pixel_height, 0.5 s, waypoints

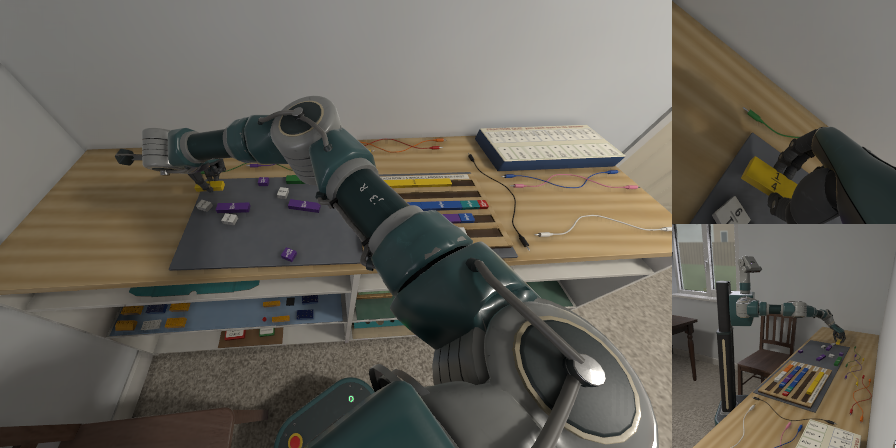R -353 482 516, 0 100 5, -5 -5 100, 21, tips 15 30 124, 24 65 125, 7 66 125, -10 40 60, -21 40 54. Base. Head -32 52. Camera 543, 0 79 61, 100 0 0

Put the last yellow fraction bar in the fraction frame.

R235180068502501501485t502519494i499489497m499492497r500501497l500502497 B500500500 E502500
